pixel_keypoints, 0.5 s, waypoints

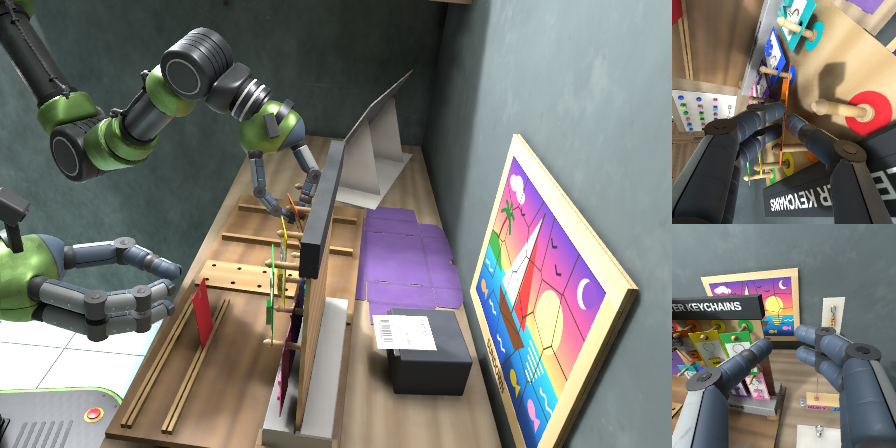R -160 55 462, 98 9 18, 11 51 -85, 22, tips 0 -20 145, 12 19 147, -12 19 146. L -59 -18 712, 26 96 9, 95 -27 13, 0, tips 0 8 145, 12 -7 146, -12 -7 146. Base. Camera 614, 9 -86 -50

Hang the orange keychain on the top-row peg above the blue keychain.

R179573497327570493319608502t500500500i500500500m500500500 L431350505464470506444479504t500506500i500493500m500493500 B500500500
